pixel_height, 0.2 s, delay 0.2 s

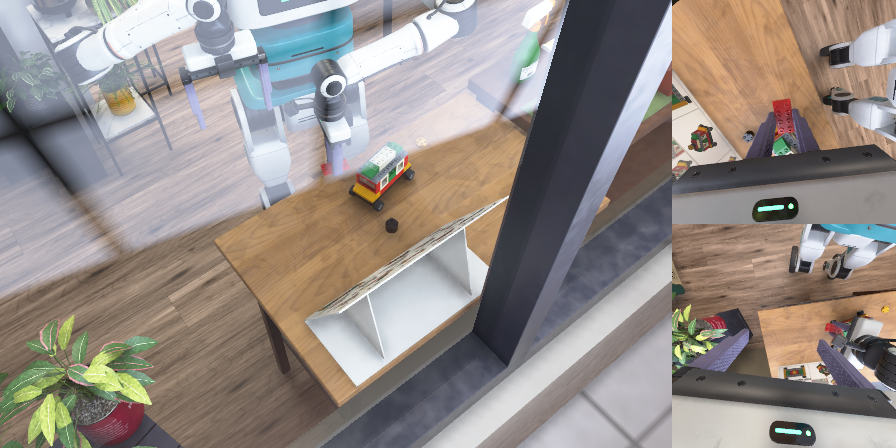R -246 843 908, 0 100 0, 94 0 34, 128. L -56 1075 966, 0 100 -1, -31 1 95, 31. Base. Camera 1215, -4 81 59, 100 5 0

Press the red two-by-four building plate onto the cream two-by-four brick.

R234111372500500500500 L369148153501455500491 B500500500
